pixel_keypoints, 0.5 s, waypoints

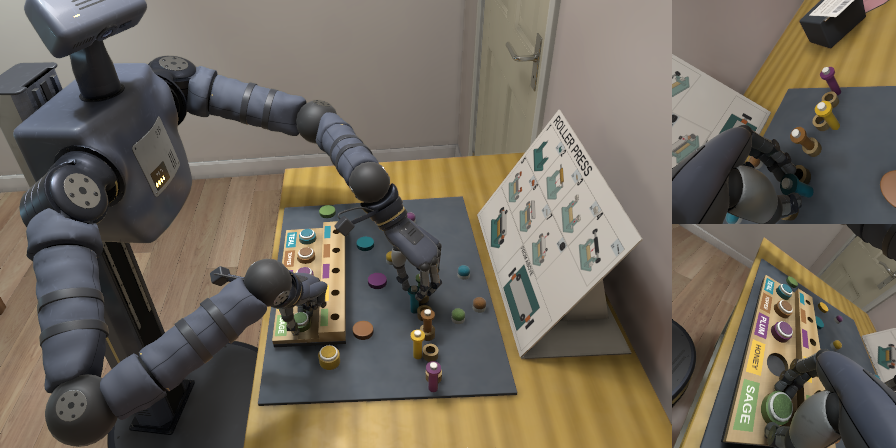R -68 179 1094, 9 79 61, 33 -60 73, 35, tips 15 22 124, 24 72 126, 6 72 126, -10 42 56, -22 42 51. L 148 121 1097, 8 79 61, -77 -33 54, 19, tips 15 -28 126, 24 -62 126, 7 -63 127, -10 -40 66, -22 -39 60. Base. Camera 848, -9 -79 -61

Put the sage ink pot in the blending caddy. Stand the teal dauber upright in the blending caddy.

R455567496457655494469619499t500496500i500503500m500503500r500499502l500499501 L577517498571587494582594502t502479493i499507497m499508496r500500495l502499495 B500500500
